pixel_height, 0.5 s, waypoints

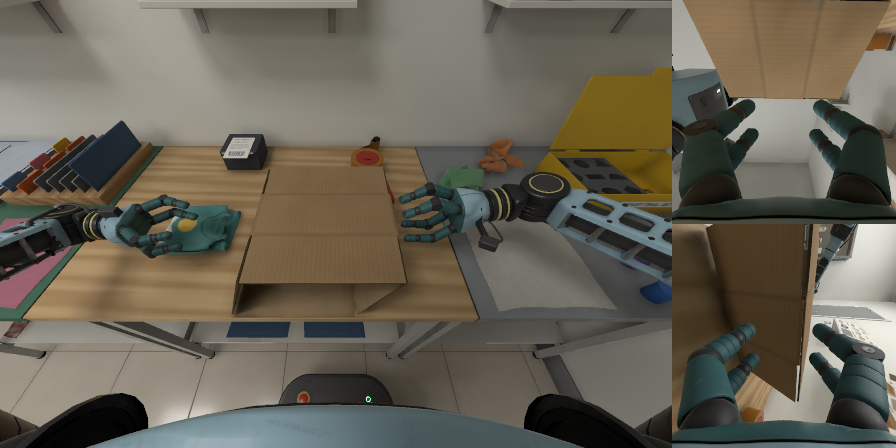R 143 342 283, -96 26 -1, -26 -96 0, 59, tips 19 -37 131, 19 38 131, -19 38 131, -19 -37 131. L -319 361 282, 100 0 0, 0 0 100, 60, tips 18 38 131, 19 -38 131, -19 -38 131, -19 38 131. Base. Head 0 52. Camera 498, 0 78 62, 100 0 0

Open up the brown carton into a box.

R400225134500500523501t500500500i500500500m500500500r500500500 L205225135500500500501t500500500i500499500m500500500r500500500 B500500500
